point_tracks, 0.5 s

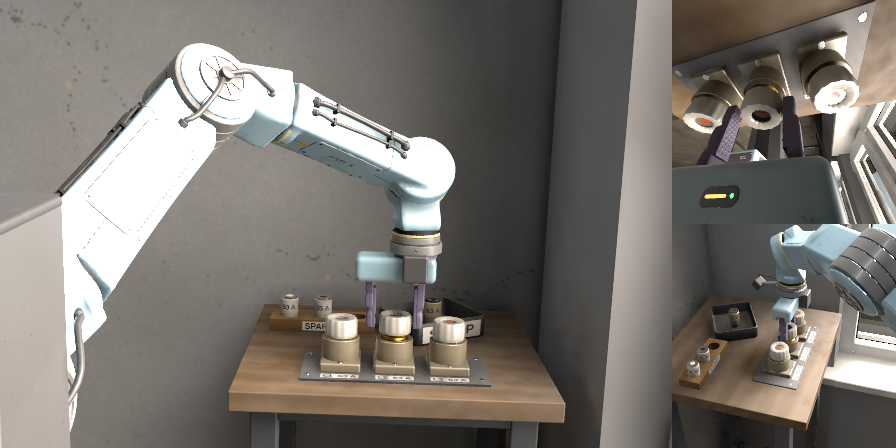R 103 127 1174, -2 98 19, 100 3 -7, 50. Camera 414, 2 -98 -19
0: (415.0, 229.6, 1.151)
1: (385.7, 316.5, 1.176)
2: (438.0, 318.6, 1.171)

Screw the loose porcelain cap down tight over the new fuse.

0: (414.8, 228.8, 1.157)
1: (386.1, 317.1, 1.174)
2: (436.7, 315.6, 1.185)
